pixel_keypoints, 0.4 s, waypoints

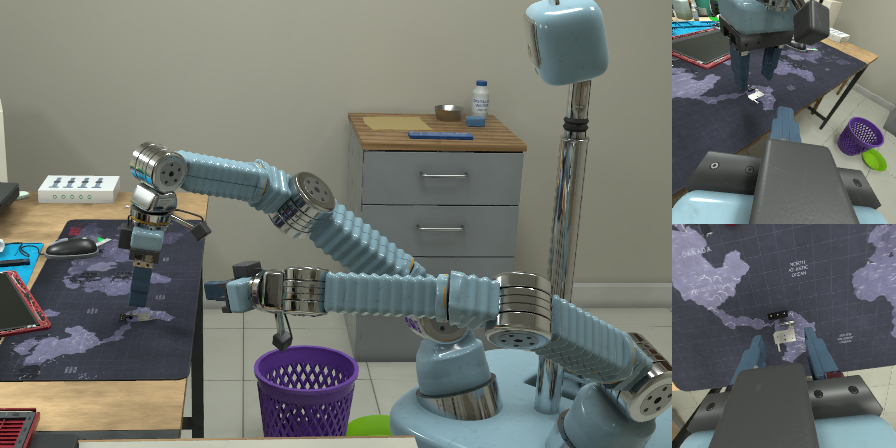R -334 116 1740, -20 94 29, -10 -31 94, 53. L -203 110 1700, -71 4 70, 68 -20 70, 0. Camera 701, 3 -95 -30

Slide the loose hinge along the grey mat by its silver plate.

R317528507306638506310614506 L425598500
